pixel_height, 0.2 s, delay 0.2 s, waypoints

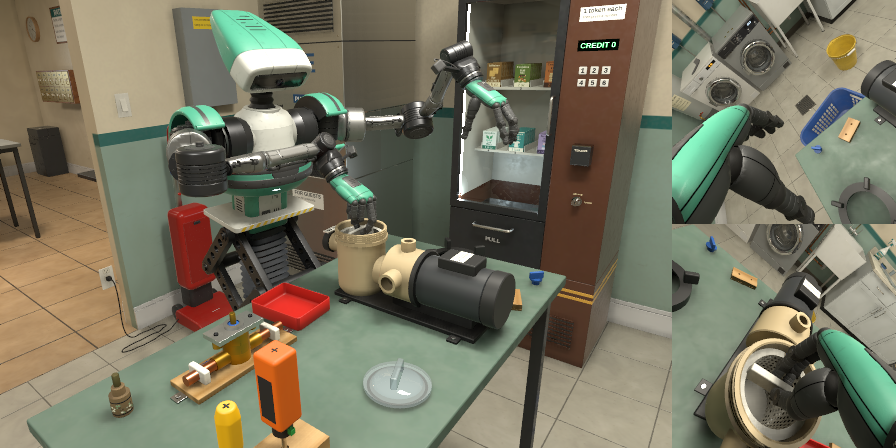R 49 403 1101, 2 100 -2, 77 -3 -63, 6, tips 15 35 124, 23 56 125, 5 56 125, -10 43 56, -22 42 50. L 360 204 1180, 0 100 0, -68 0 74, 96, tips 15 12 123, 21 -106 124, 4 -106 125, -13 -107 122, -28 -104 102. Base. Camera 573, -1 33 94, 100 4 0

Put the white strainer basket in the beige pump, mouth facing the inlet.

R361227169500500500502t500499500i499502500m500502500r500500500l501499500 L484136369500500500500
